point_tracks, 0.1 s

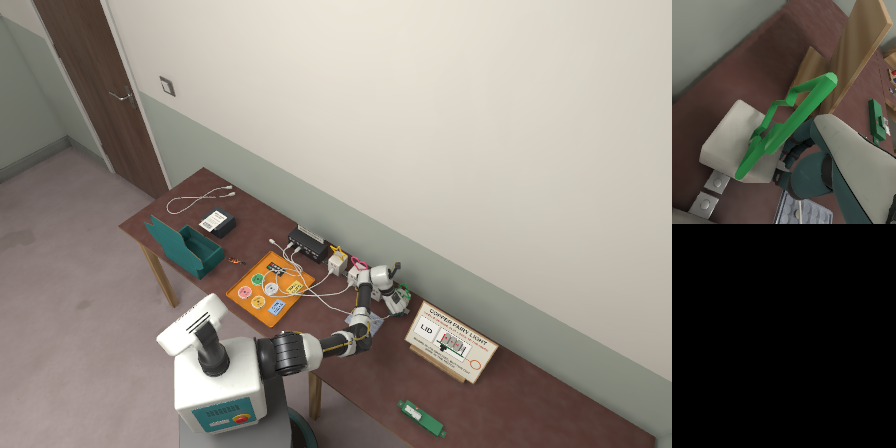R 242 366 1770, -13 58 81, 76 58 -29, 6, tips 13 37 124, 24 60 126, 6 57 126, -10 43 56, -22 42 51. Base. Camera 1617, 4 -65 -76
0: (399.3, 296.9, 1.673)
1: (389.5, 307.2, 1.774)
2: (394.5, 311.2, 1.766)
3: (0.013, 0.037, 0.124)
4: (0.024, 0.060, 0.126)
5: (0.006, 0.057, 0.126)
6: (-0.010, 0.043, 0.056)
7: (-0.022, 0.042, 0.051)
base: (0.000, 0.000, 0.000)

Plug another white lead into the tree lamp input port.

0: (399.8, 294.8, 1.675)
1: (390.7, 305.3, 1.776)
2: (394.5, 308.2, 1.770)
3: (0.016, 0.048, 0.121)
4: (0.022, 0.050, 0.123)
5: (0.006, 0.051, 0.124)
7: (-0.021, 0.041, 0.052)
